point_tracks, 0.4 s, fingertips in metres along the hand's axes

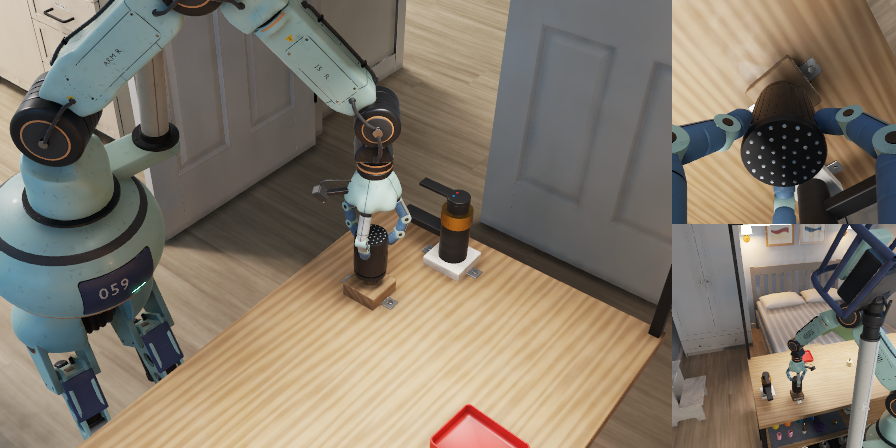R 60 28 1468, -1 77 64, 32 -60 73, 51, tips 0 -33 146, 29 17 146, -30 18 146. Base. Camera 1084, 0 -77 -64
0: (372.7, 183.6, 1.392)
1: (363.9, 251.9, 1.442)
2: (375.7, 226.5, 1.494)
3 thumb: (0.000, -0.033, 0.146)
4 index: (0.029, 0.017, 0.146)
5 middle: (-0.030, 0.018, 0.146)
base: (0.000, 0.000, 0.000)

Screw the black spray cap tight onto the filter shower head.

0: (372.6, 183.3, 1.391)
1: (354.9, 242.4, 1.460)
2: (385.0, 234.7, 1.476)
3 thumb: (0.000, -0.004, 0.133)
4 index: (-0.007, -0.004, 0.124)
5 middle: (0.006, -0.004, 0.125)
